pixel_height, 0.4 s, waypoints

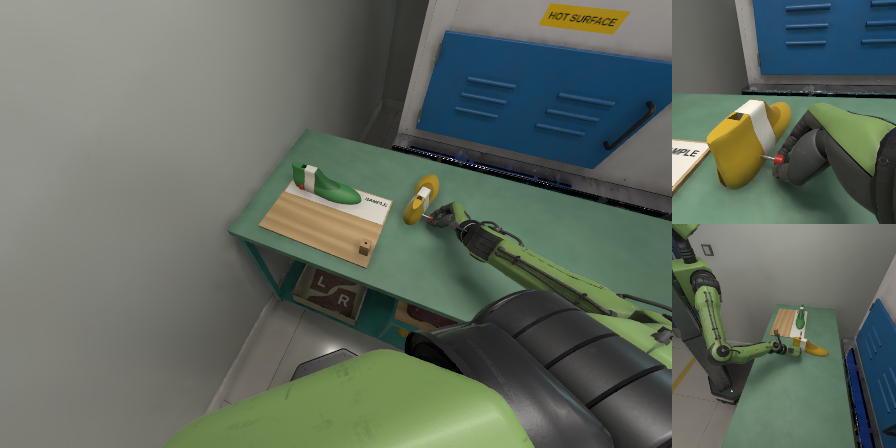R 308 630 450, -45 80 40, 52 -13 85, 4, tips 15 31 124, 16 57 126, 7 44 66, -10 42 59. Base. Camera 657, 0 83 56, 100 0 0

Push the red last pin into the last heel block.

R430216027501500499496t501506499i500494498m500500500r500500500 B500500500
